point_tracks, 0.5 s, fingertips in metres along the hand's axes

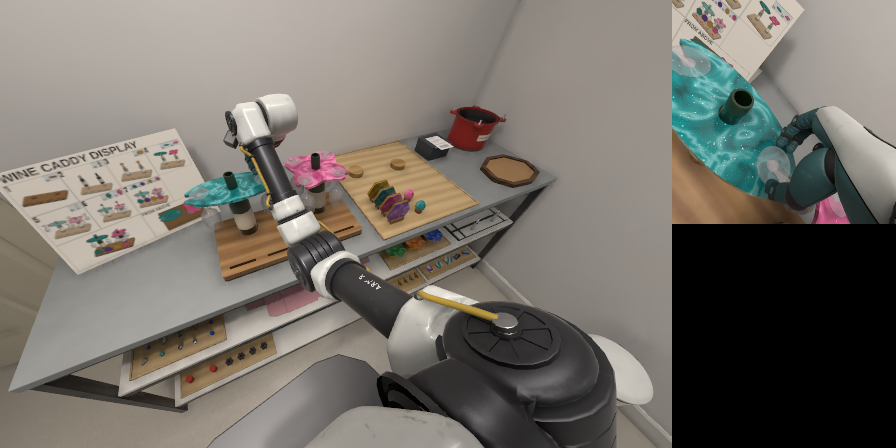R -212 -144 666, -3 67 74, -71 -54 46, 41, tips 15 19 124, 23 74 125, 6 75 125, -10 40 66, -21 39 60. Base. Head -35 45. Camera 622, 3 -67 -74
0: (251.3, 132.9, 0.577)
1: (267.3, 177.6, 0.652)
2: (255.5, 168.4, 0.680)
3 thumb: (0.015, 0.019, 0.124)
4 index: (0.023, 0.074, 0.125)
5 middle: (0.006, 0.075, 0.125)
6 ring: (-0.010, 0.040, 0.066)
7 little: (-0.021, 0.039, 0.060)
base: (0.000, 0.000, 0.000)
head: (-0.608, 0.784)

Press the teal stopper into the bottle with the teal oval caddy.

0: (262.5, 118.6, 0.558)
1: (278.2, 167.4, 0.630)
2: (264.6, 156.4, 0.664)
3 thumb: (0.015, 0.014, 0.124)
4 index: (0.023, 0.079, 0.125)
5 middle: (0.006, 0.080, 0.125)
